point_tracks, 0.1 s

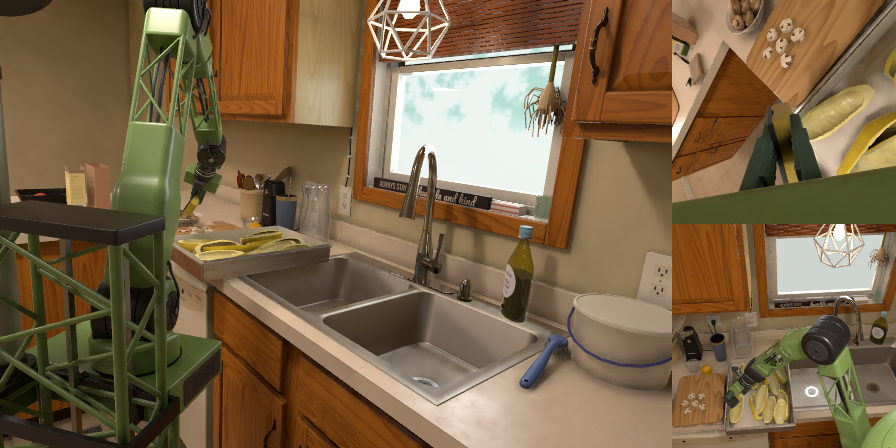R -488 -78 1549, -41 65 64, 90 38 19, 17. Base. Camera 1374, 6 -98 -21
0: (202.5, 176.0, 1.472)
1: (189.7, 198.5, 1.545)
2: (200.0, 202.7, 1.552)
base: (0.000, 0.000, 0.000)

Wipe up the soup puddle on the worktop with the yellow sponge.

0: (203.0, 176.1, 1.472)
1: (190.5, 198.7, 1.546)
2: (200.0, 202.6, 1.552)
base: (0.022, 0.029, 0.030)
